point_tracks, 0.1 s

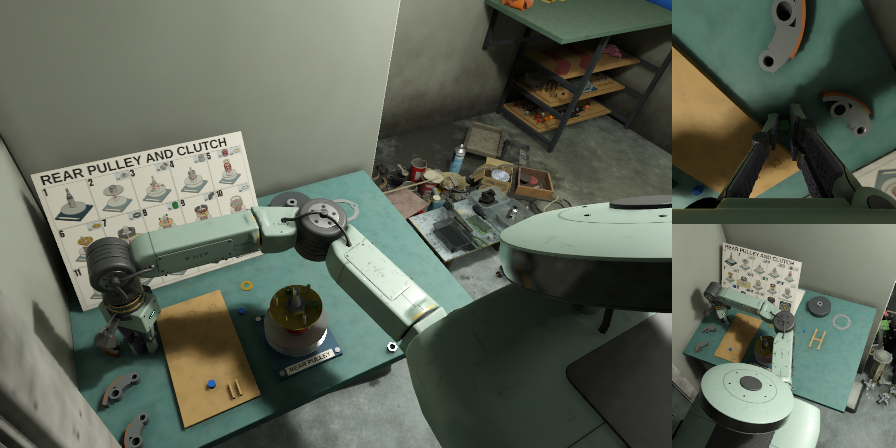R -382 239 897, -7 70 71, -97 -22 13, 13. Base. Camera 1699, 7 -70 -71
0: (129.8, 307.9, 0.813)
1: (152.6, 344.0, 0.895)
2: (137.7, 339.8, 0.900)
base: (0.000, 0.000, 0.000)

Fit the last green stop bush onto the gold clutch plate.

0: (129.8, 307.9, 0.812)
1: (151.1, 343.6, 0.895)
2: (138.9, 340.2, 0.899)
